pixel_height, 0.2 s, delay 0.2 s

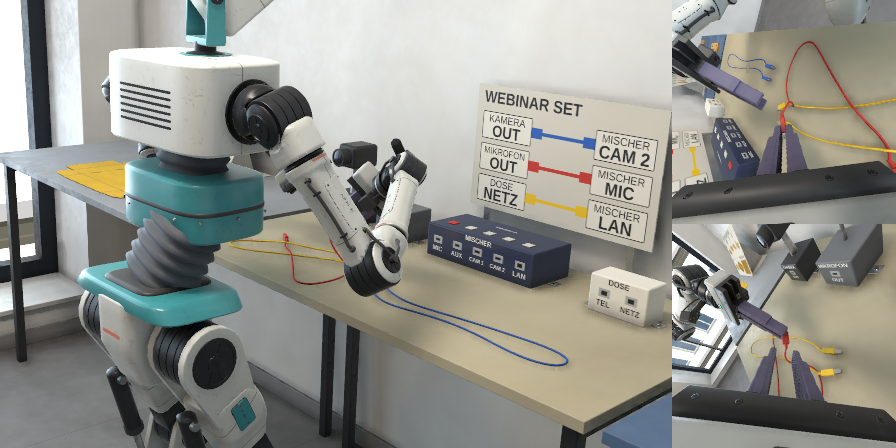R 40 527 1915, -46 58 67, 70 71 -13, 29. L 13 549 1991, 53 68 -50, -74 66 11, 8. Base. Camera 641, 1 27 96, 100 -4 0

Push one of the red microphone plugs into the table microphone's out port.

R344216116 L335216096500504493492 B500500500
